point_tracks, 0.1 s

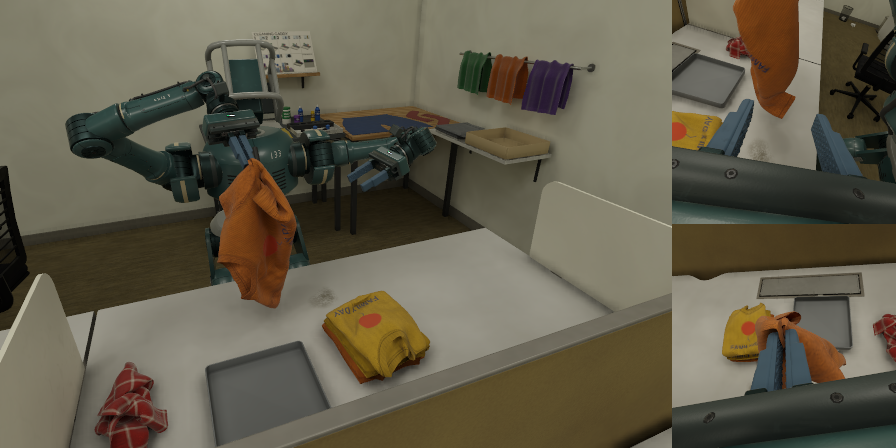R -188 -132 863, 45 84 -29, -82 26 -52, 6. L 59 -110 1042, -82 53 -20, -46 -41 79, 60. Base. Camera 706, 0 -89 -46
0: (226.0, 117.6, 0.898)
1: (252.5, 159.8, 0.870)
2: (241.2, 162.0, 0.856)
10: (395.0, 157.1, 1.066)
11: (350.4, 175.4, 1.074)
12: (366.1, 185.7, 1.010)
base: (0.000, 0.000, 0.000)

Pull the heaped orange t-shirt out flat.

0: (225.9, 117.6, 0.898)
1: (252.7, 159.7, 0.870)
2: (240.8, 162.0, 0.856)
10: (395.0, 157.0, 1.066)
11: (350.4, 175.4, 1.074)
12: (366.1, 185.7, 1.010)
